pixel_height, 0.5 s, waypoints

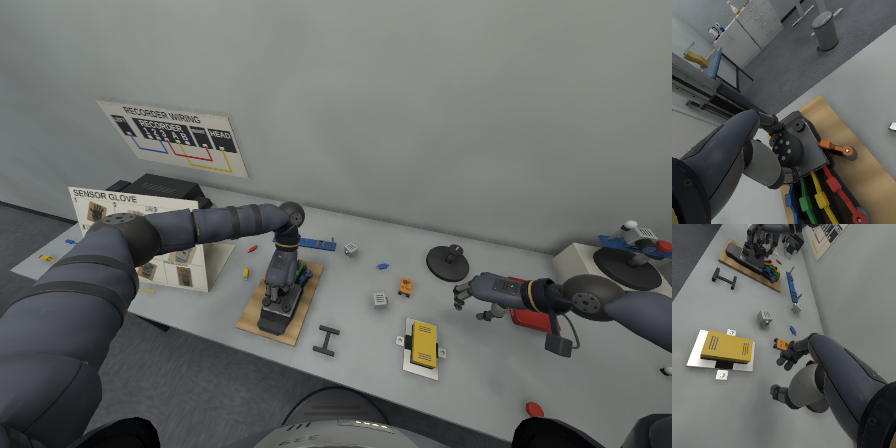R 329 546 211, 0 100 0, -77 1 64, 30, tips 15 24 125, 24 70 125, 7 70 125, -10 40 66, -21 39 60. L -158 604 301, 0 100 0, 27 0 96, 49, tips 18 -14 125, 24 -79 126, 6 -78 125, -10 -43 56, -22 -42 51. Base. Head 0 48. Camera 690, 0 74 67, 100 0 0

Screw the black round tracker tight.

R470309143500500500501t500500500i500499500m500500500r500500500l500501499 L280285086500528500485t493485497i499510499m501507498r500500500l500500500 B500500500
